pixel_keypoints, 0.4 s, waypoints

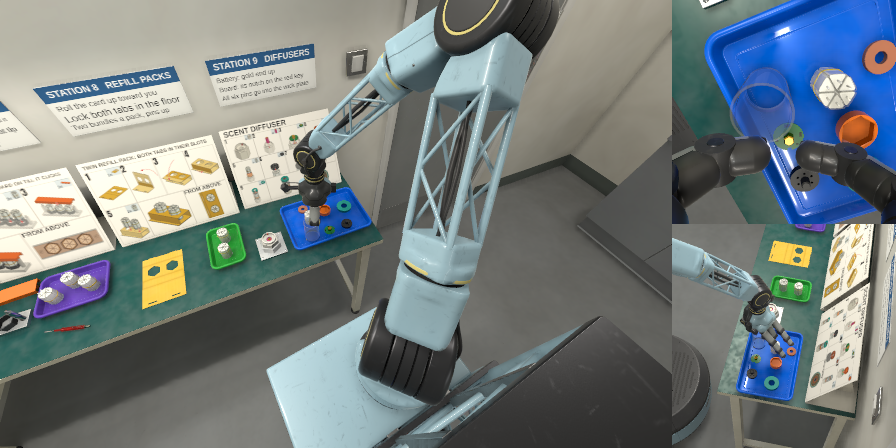R -69 -33 961, -3 58 81, -1 -81 58, 17, tips 0 -22 158, 30 122 160, 0 19 160, -30 124 157. Camera 845, 0 -62 -79

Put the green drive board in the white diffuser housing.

R492460561493500552491488552t500500499i500504496m500500500r500500500
